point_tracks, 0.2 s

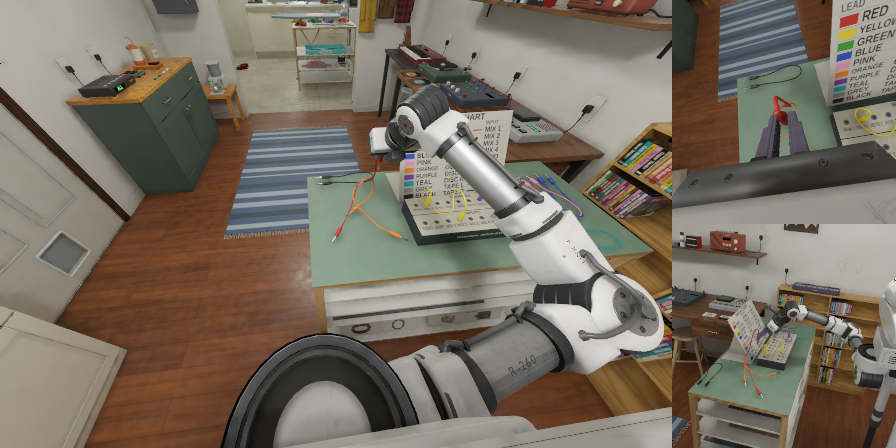R 123 -186 598, -9 0 100, 99 -10 9, 13. Base. Camera 1356, 0 -66 -75
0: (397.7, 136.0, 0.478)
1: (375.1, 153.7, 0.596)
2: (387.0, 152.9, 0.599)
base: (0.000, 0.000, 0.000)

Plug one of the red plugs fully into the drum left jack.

0: (406.6, 146.6, 0.517)
1: (386.1, 161.4, 0.636)
2: (392.9, 160.9, 0.638)
